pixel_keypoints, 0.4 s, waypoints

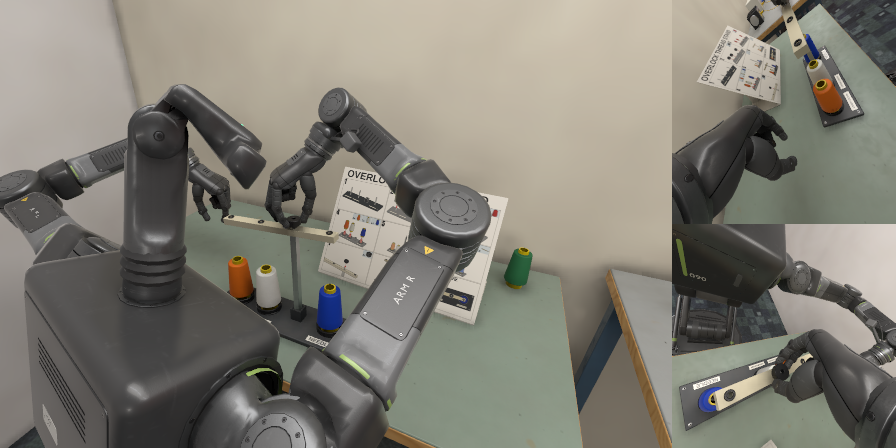R -84 -11 707, -1 88 47, -96 13 -26, 21, tips 14 28 124, 24 63 126, 6 64 125, -10 40 64, -21 39 57. L -313 -18 927, -1 88 47, -98 -9 15, 17, tips 15 -25 124, 15 -70 126, 6 -43 74, -9 -40 66, -21 -39 59. Base. Camera 1333, 1 -88 -47

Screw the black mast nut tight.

R454403500462493485452488515t503517495i499490497m500492497r500500495l500501496 L372423499371487500387489499t500501500i500500499m500500500r500500499l499500499 B500500500
